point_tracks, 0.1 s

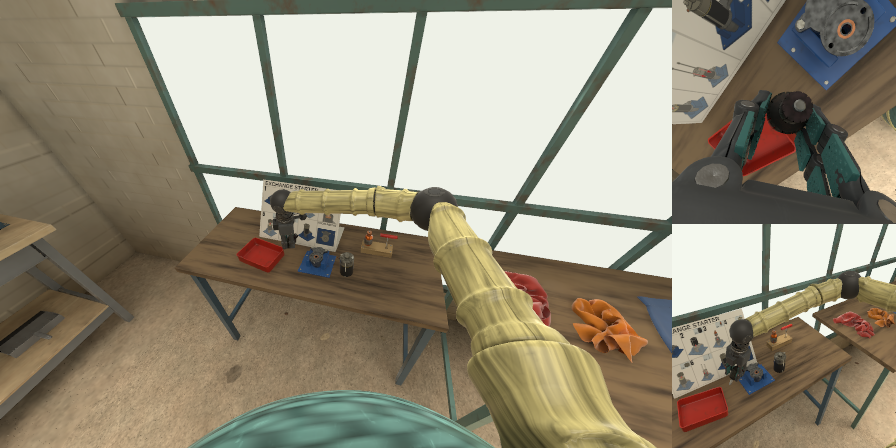R -204 70 958, -9 64 77, 18 77 -62, 40. Camera 825, 0 -76 -64
0: (284.8, 221.3, 0.866)
1: (286.9, 233.8, 0.976)
2: (287.5, 245.1, 0.939)

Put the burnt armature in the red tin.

0: (283.2, 221.1, 0.871)
1: (282.9, 234.1, 0.977)
2: (281.9, 243.6, 0.946)
